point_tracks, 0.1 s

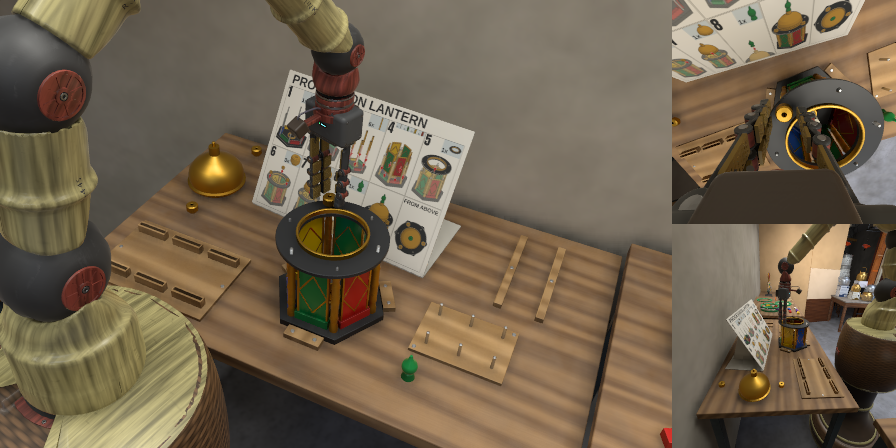R -11 -60 1202, -5 76 65, 72 48 -51, 36. Base. Camera 929, 4 -76 -65
0: (331.9, 133.4, 1.125)
1: (318.0, 182.9, 1.217)
2: (340.0, 196.9, 1.188)
base: (0.000, 0.000, 0.000)

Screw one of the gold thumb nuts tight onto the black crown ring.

0: (332.3, 133.2, 1.125)
1: (314.4, 186.9, 1.206)
2: (344.3, 192.7, 1.197)
